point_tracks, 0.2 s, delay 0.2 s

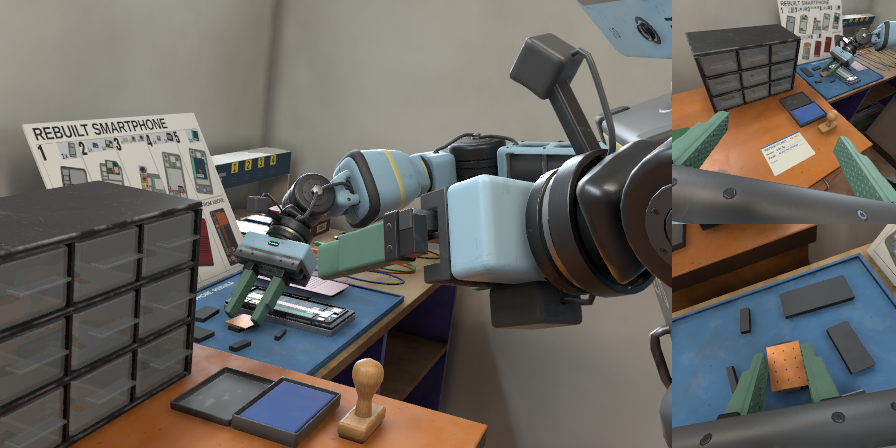R -129 127 1135, -42 78 -46, -87 -19 46, 35. L 50 27 493, -55 19 82, 84 10 54, 110. Base. Camera 419, 10 -97 -22
0: (282.2, 244.9, 1.191)
1: (260.6, 316.1, 1.122)
2: (229.2, 306.9, 1.148)
10: (566.6, 231.3, 0.395)
11: (491.5, 272.4, 0.528)
12: (327.5, 258.3, 0.458)
base: (0.000, 0.000, 0.000)

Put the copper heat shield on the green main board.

0: (284.1, 235.3, 1.196)
1: (262.3, 305.4, 1.128)
2: (232.9, 297.1, 1.152)
10: (566.6, 231.9, 0.395)
11: (491.6, 272.8, 0.528)
12: (327.5, 258.8, 0.458)
